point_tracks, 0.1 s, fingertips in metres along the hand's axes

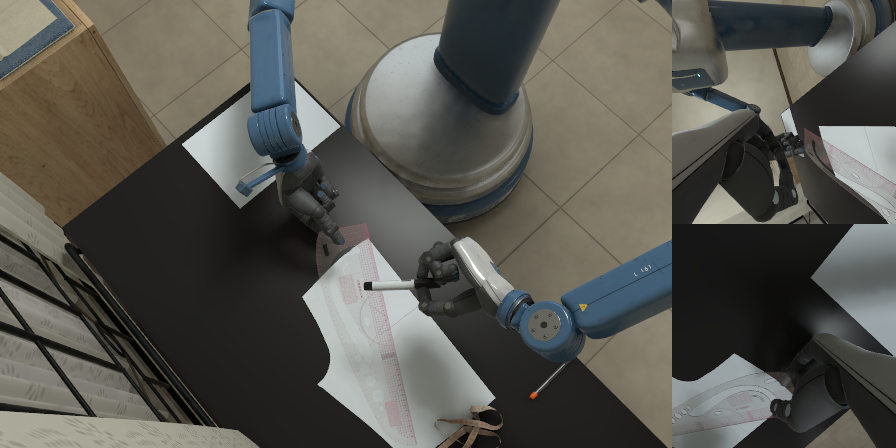R -7 25 1388, 63 74 21, -30 -2 95, 12, tips 21 43 176, 21 93 178, 9 61 96, -14 58 87, -31 56 78. L 144 106 1222, -83 19 52, -5 91 -42, 5, tips 25 -47 154, 25 -83 157, 9 -64 89, -14 -61 79, -32 -59 71. Camera 1394, -2 -32 -95
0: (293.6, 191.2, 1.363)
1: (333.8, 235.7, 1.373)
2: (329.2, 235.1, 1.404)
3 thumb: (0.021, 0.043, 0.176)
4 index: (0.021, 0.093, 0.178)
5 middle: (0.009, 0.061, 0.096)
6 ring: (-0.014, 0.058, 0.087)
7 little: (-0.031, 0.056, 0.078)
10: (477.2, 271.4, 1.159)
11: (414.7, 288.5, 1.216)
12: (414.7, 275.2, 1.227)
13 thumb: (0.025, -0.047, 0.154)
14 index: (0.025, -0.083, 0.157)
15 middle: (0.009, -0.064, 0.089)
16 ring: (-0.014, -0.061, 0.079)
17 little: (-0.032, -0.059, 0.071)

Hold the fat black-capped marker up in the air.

0: (295.6, 192.5, 1.356)
1: (336.9, 237.4, 1.365)
2: (328.9, 235.6, 1.411)
3 thumb: (0.021, 0.033, 0.177)
4 index: (0.021, 0.110, 0.176)
5 middle: (0.009, 0.062, 0.102)
6 ring: (-0.014, 0.058, 0.090)
7 little: (-0.030, 0.056, 0.083)
10: (477.2, 271.3, 1.159)
11: (414.6, 287.0, 1.217)
12: (414.7, 276.5, 1.226)
13 thumb: (0.027, -0.062, 0.147)
14 index: (0.028, -0.070, 0.150)
15 middle: (0.009, -0.064, 0.088)
17 little: (-0.031, -0.059, 0.072)
